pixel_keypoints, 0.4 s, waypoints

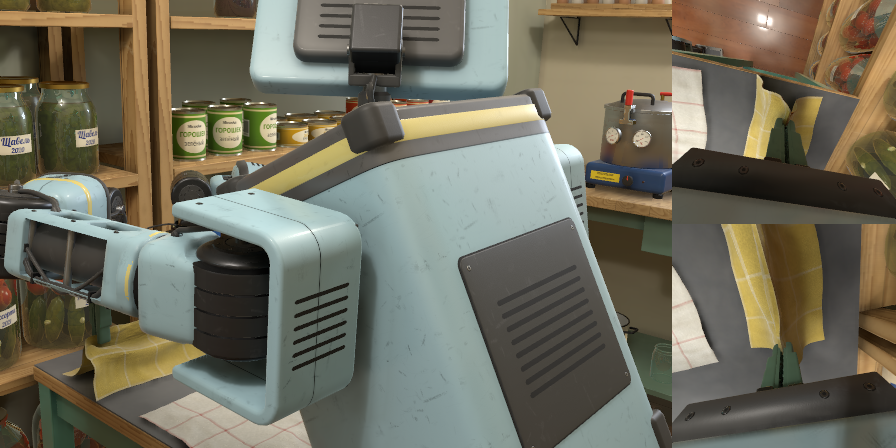R -254 149 1383, -3 97 25, -75 -19 63, 2. L -377 177 1254, -3 97 25, -75 -19 63, 2. Base. Camera 575, 3 -97 -25

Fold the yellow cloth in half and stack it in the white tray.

R354489493360590493350585495 L261517490260621491270628489 B500500500
